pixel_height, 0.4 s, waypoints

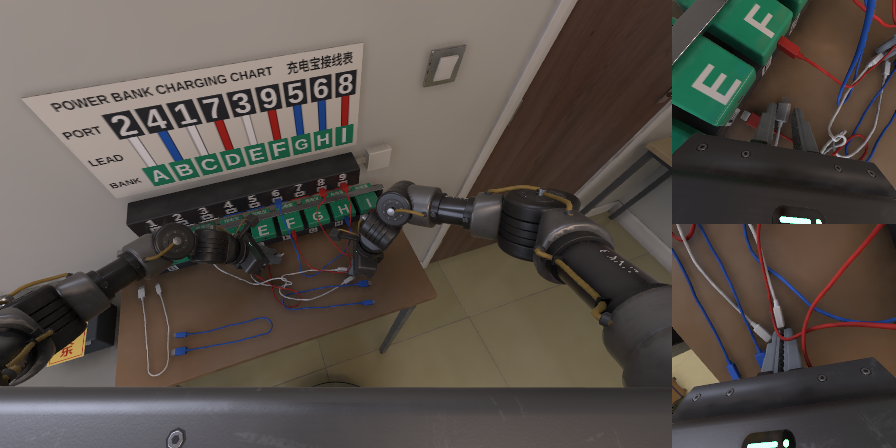R 47 754 360, -24 97 0, 2 0 100, 3. L -172 749 397, 51 80 31, 60 -7 -80, 22. Base. Head 0 56. Camera 770, 0 83 56, 100 0 0

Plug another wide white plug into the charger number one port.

R352268016500501499497 L273254024501500498500 B500500500
